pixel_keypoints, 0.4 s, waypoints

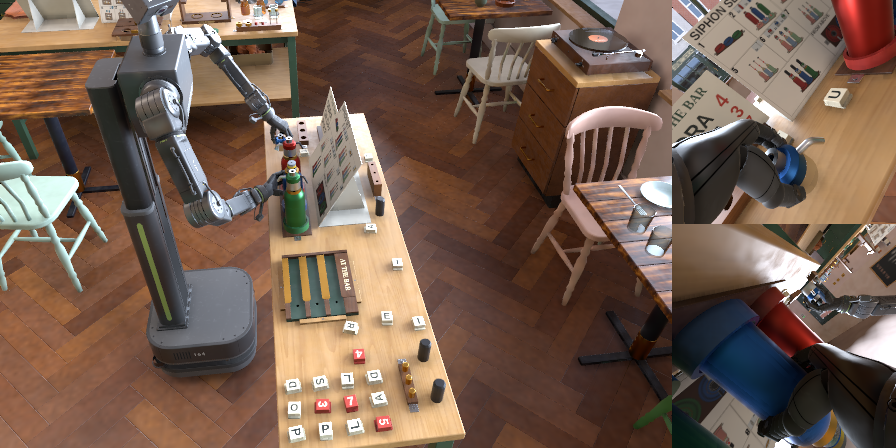R -152 -140 1971, 99 -8 8, -11 -65 75, 64, tips 13 2 104, 18 78 105, 3 79 105, -11 79 102, -24 78 90. L -228 -342 2278, 1 75 66, -98 -13 15, 40, tips 13 -11 105, 20 -64 105, 5 -64 105, -8 -33 51, -18 -33 45. Base. Camera 1312, -1 -75 -66

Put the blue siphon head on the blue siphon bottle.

R424445500458449503457433497t501525498i500488501m500494499r500496501l501498501 L443323454440361455451364455t502476495i499512498m500512497r500500497l500500498
